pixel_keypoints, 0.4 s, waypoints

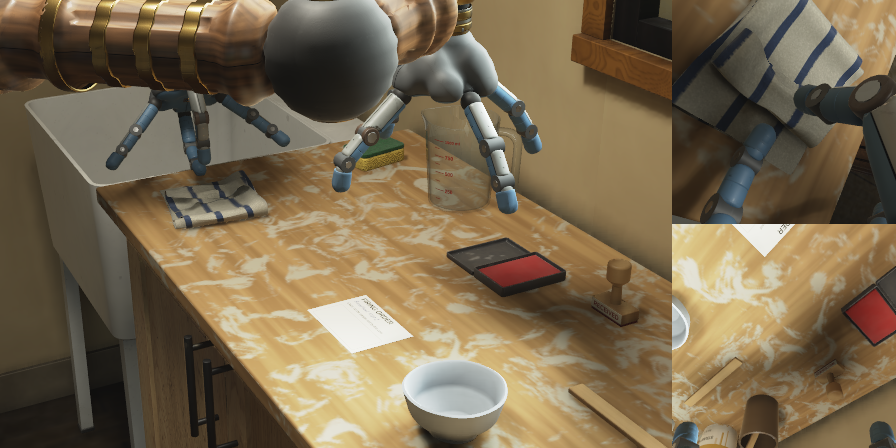R 128 -62 1374, 1 91 42, 89 -20 42, 195, tips 0 -136 159, 138 0 162, 0 138 162, -138 0 162. L -223 -106 1854, 23 94 -25, 25 -31 -92, 29, tips 0 25 179, 145 0 158, 0 -24 179, -144 0 159. Camera 1635, -1 -91 -42

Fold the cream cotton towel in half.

R605283499525449500674400499t500500501i500500500m500501500r500500500 L348268480364370494358377493t500499500i500500500m500499500r498500498
